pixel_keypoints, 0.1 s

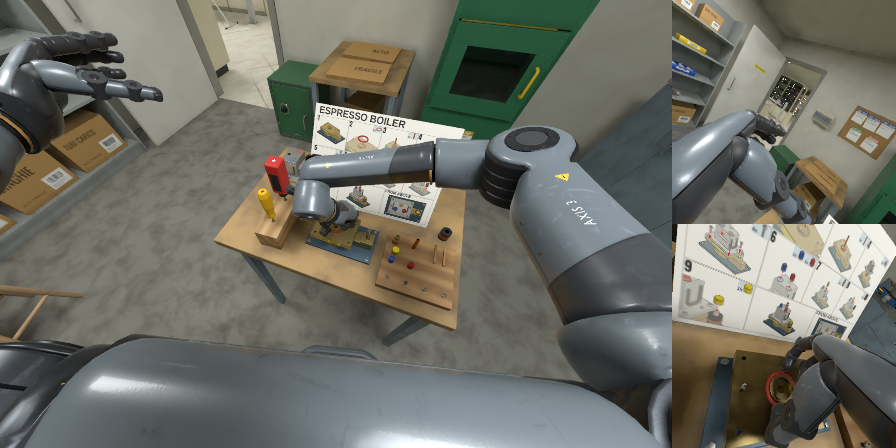R 3 8 667, -9 58 81, 78 -47 41, 29, tips 18 15 108, 27 78 109, 6 44 75, -13 40 66. L -293 -217 317, 63 -45 64, 70 68 -21, 96, tips 17 13 122, 29 -106 123, 6 -107 125, -18 -107 121. Base. Head 5 56. Camera 1435, 0 -56 -83

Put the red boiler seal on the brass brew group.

R504460489494506493505496488t500500500i500500500m500500500r500500499 L159272500 B500500500
